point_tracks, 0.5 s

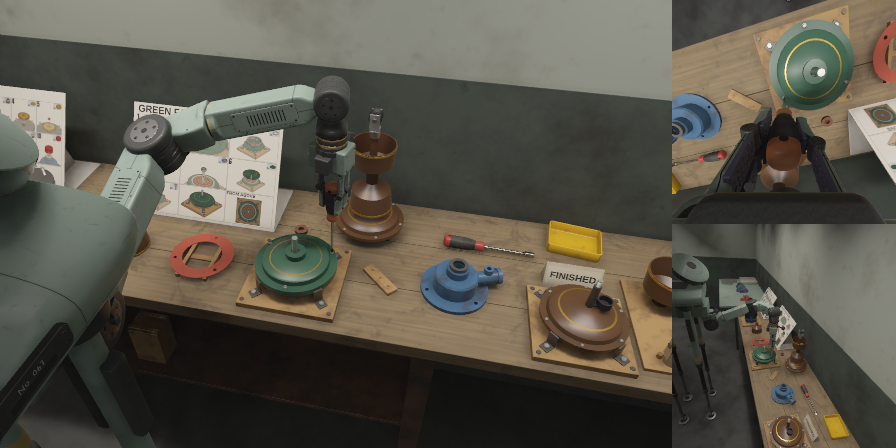R -9 -51 1152, -1 76 65, -89 -31 34, 30. Base. Camera 934, 1 -76 -65
0: (330.9, 153.9, 1.073)
1: (341.0, 203.1, 1.143)
2: (320.7, 196.5, 1.161)
base: (0.000, 0.000, 0.000)

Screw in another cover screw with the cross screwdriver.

0: (330.1, 153.7, 1.078)
1: (329.4, 205.5, 1.140)
2: (330.7, 193.9, 1.171)
